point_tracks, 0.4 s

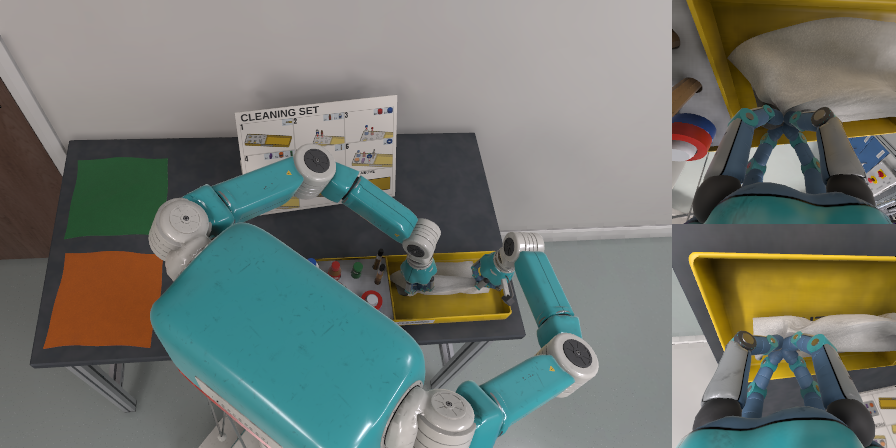R 368 145 1435, -22 44 87, -75 -65 14, 0, tips 0 -9 120, 6 0 118, 0 4 118, -7 0 119. L 204 156 1416, 7 58 81, 63 -66 41, 3, tips 0 9 120, 10 0 120, 0 -8 120, -5 0 118. Base. Camera 2167, 8 -48 -87
0: (502.0, 262.2, 1.330)
1: (482.5, 282.6, 1.434)
2: (476.3, 277.5, 1.436)
3: (0.000, -0.009, 0.120)
4: (0.006, 0.000, 0.118)
5: (0.000, 0.004, 0.118)
6: (-0.007, 0.000, 0.119)
10: (418.5, 260.0, 1.319)
11: (418.6, 281.8, 1.421)
12: (413.3, 288.3, 1.412)
13: (0.000, 0.009, 0.120)
14: (0.010, 0.000, 0.120)
15: (0.000, -0.008, 0.120)
16: (-0.005, 0.000, 0.118)
base: (0.000, 0.000, 0.000)

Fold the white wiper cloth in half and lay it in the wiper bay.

0: (503.0, 250.3, 1.324)
1: (483.1, 270.1, 1.429)
2: (476.9, 264.9, 1.431)
3: (0.000, 0.017, 0.099)
4: (-0.026, 0.000, 0.086)
5: (0.000, -0.025, 0.087)
6: (0.027, 0.000, 0.085)
10: (418.7, 248.5, 1.310)
11: (418.1, 269.7, 1.415)
12: (413.4, 275.3, 1.407)
13: (0.000, -0.005, 0.110)
14: (-0.015, 0.000, 0.104)
15: (0.000, 0.014, 0.103)
16: (0.014, 0.000, 0.104)
